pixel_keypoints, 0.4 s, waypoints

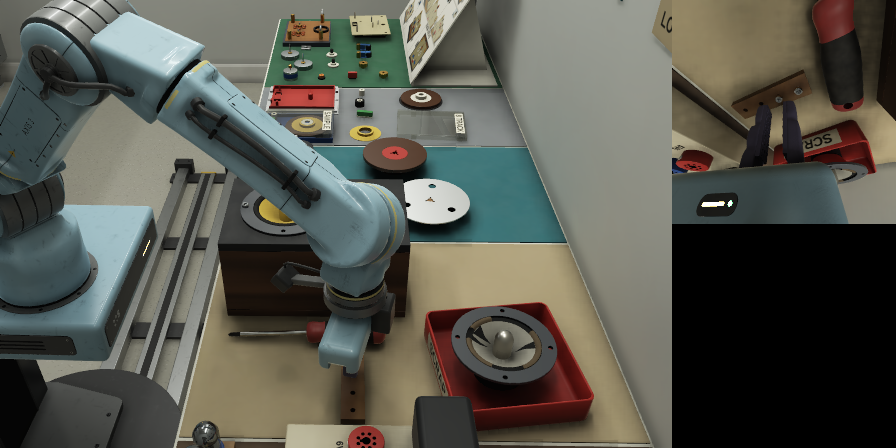R 22 155 795, 1 80 60, 26 -58 77, 15. Base. Camera 641, -1 -80 -60

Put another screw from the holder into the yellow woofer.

R517597511514723510521692510 B500500500
